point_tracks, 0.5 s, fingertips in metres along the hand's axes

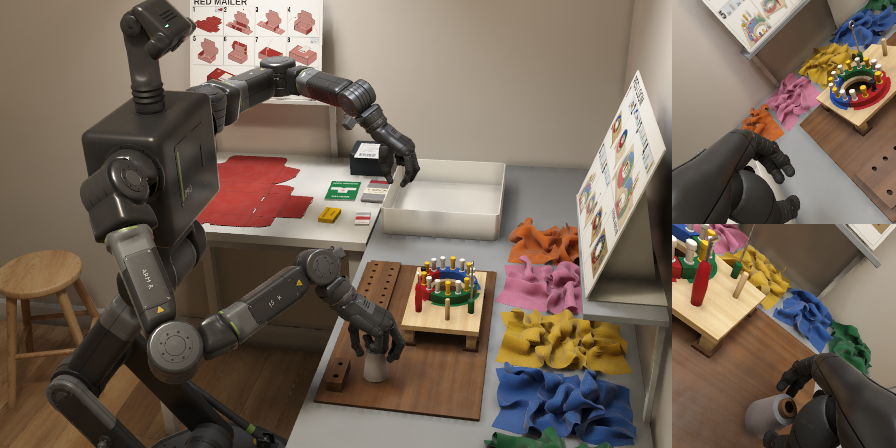R 77 253 1614, 5 89 46, 97 6 -22, 46, tips 15 17 124, 24 79 126, 6 78 125, -10 40 66, -21 39 59. L 150 -108 1995, 5 89 46, -92 -14 37, 20, tips 15 -29 124, 24 -64 125, 6 -65 125, -10 -40 66, -21 -39 60. Base. Camera 1039, -5 -89 -46
0: (372.3, 299.9, 1.559)
1: (357.6, 349.5, 1.621)
2: (390.5, 352.8, 1.607)
3 thumb: (0.015, 0.017, 0.124)
4 index: (0.024, 0.079, 0.126)
5 middle: (0.006, 0.078, 0.125)
6 ring: (-0.010, 0.040, 0.066)
7 little: (-0.021, 0.039, 0.059)
10: (395.6, 132.8, 1.940)
11: (388.6, 178.0, 2.002)
12: (404.1, 179.9, 1.988)
13 thumb: (0.015, -0.029, 0.124)
14 index: (0.024, -0.064, 0.125)
15 middle: (0.006, -0.065, 0.125)
16 ring: (-0.010, -0.040, 0.066)
17 little: (-0.021, -0.039, 0.060)
base: (0.000, 0.000, 0.000)

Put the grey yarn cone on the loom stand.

0: (372.3, 301.1, 1.560)
1: (359.2, 350.8, 1.622)
2: (388.8, 353.7, 1.609)
3 thumb: (0.015, 0.019, 0.124)
4 index: (0.024, 0.074, 0.125)
5 middle: (0.006, 0.074, 0.125)
10: (395.6, 132.7, 1.940)
11: (388.6, 177.9, 2.002)
12: (404.1, 179.9, 1.988)
17 little: (-0.021, -0.039, 0.059)
